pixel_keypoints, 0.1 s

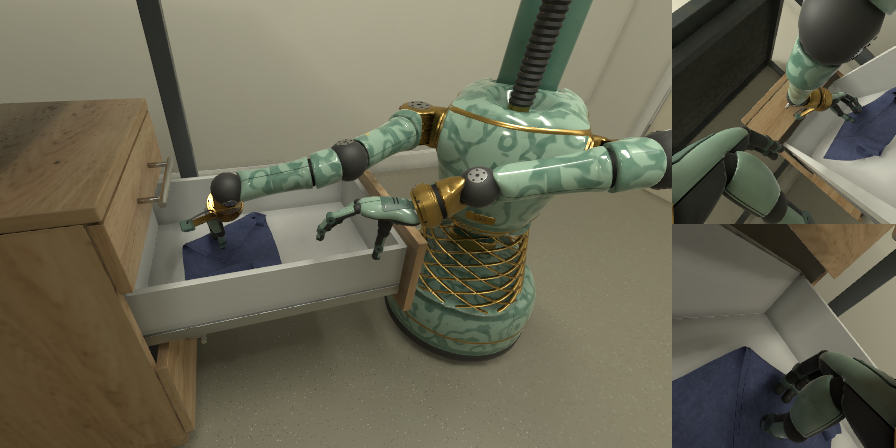R -252 33 739, -5 80 60, -51 -54 67, 24, tips 13 21 105, 18 58 105, 4 58 105. L 22 30 533, -49 71 51, 87 39 30, 81, tips 13 10 103, 18 -89 104, 3 -89 105. Camera 820, 4 -81 -59

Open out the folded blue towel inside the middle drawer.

R373460503385537505380522500t500500500i500500500m500500500 L557439500
